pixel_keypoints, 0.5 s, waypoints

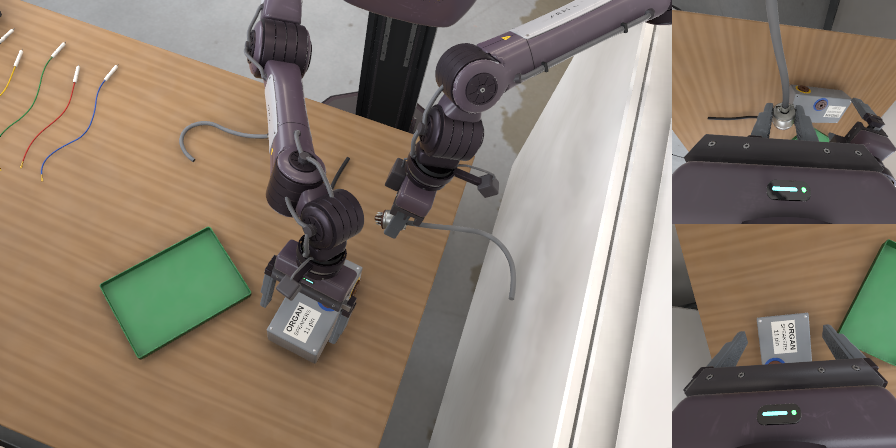R -54 142 996, -23 71 66, -88 -44 16, 110. L 94 -5 1010, -27 55 79, -32 73 -61, 31. Camera 1053, 5 -44 -90

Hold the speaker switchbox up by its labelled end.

R478587571498685566429631565 L588424500557500509561486491
